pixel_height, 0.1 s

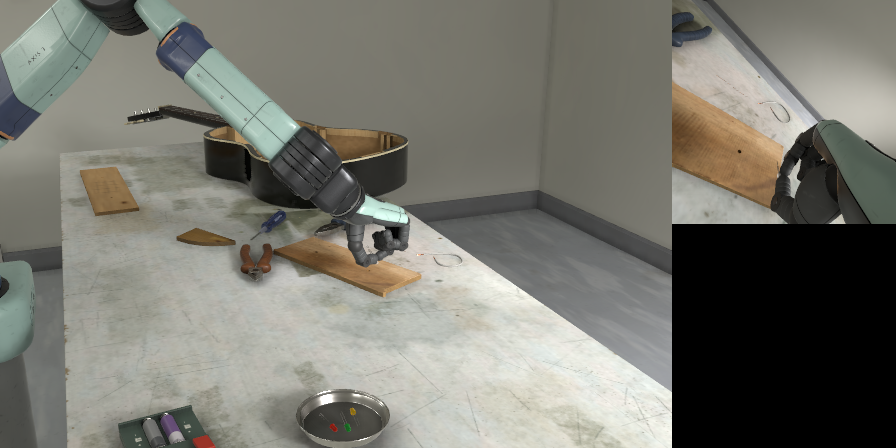R 63 430 1074, 13 99 10, 78 -16 61, 0, tips 18 38 107, 19 53 108, 7 44 67, -10 41 59, -21 41 54. Camera 473, 0 32 95, 100 1 0

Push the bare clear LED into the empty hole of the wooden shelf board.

R375263040506520513500t501502499i500498499m500500500r500500500l500500500
